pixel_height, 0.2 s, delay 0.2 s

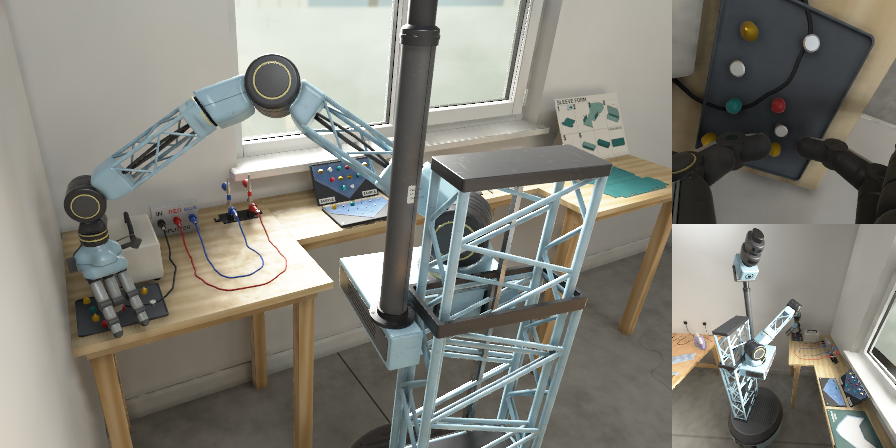R -515 737 984, 0 100 0, 70 0 -71, 24, tips 0 -25 158, 30 123 158, 0 23 160, -30 125 157. Base. Camera 773, 1 46 89, 100 -3 0

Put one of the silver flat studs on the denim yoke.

R109310019500500500489t500506500i500502498m500495500r500500500 B500500500
